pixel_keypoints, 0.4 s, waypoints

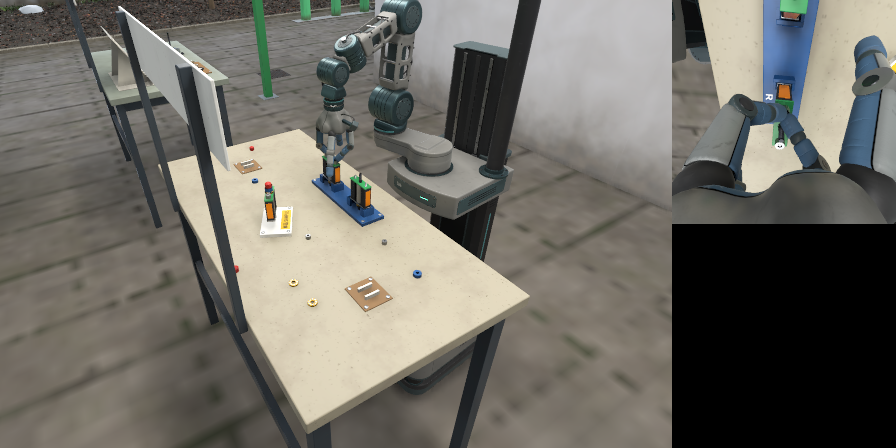R -3 -210 1337, 2 81 58, -99 -7 14, 0, tips 0 -9 154, 103 0 153, 0 7 154, -105 0 153. Base. Camera 732, -2 -81 -58

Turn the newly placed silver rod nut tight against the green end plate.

R497346501501400500495400502t500515491i495500503m500477483r505500502 B500500500
